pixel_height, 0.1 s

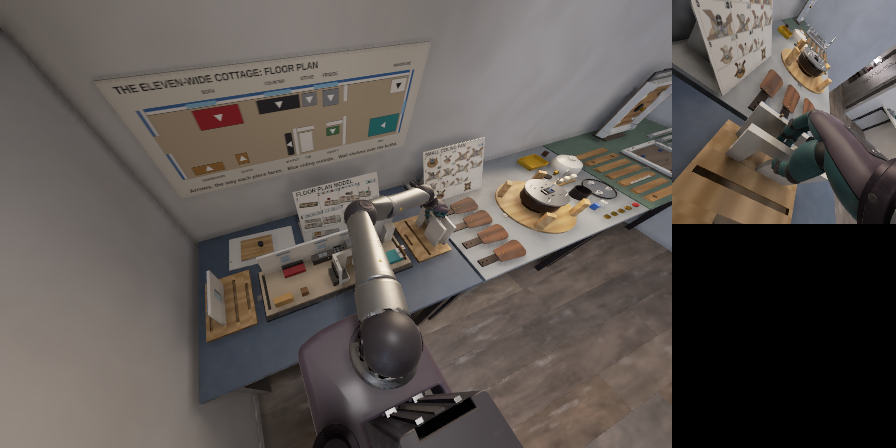R 455 812 695, 6 100 3, 93 -7 36, 23, tips 15 28 125, 24 66 125, 6 66 125, -10 40 66, -21 39 60. Base. Camera 942, 0 78 62, 100 0 0

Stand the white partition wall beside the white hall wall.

R430215130500500500482t501511500i498494500m498492500l500500500 B500500500
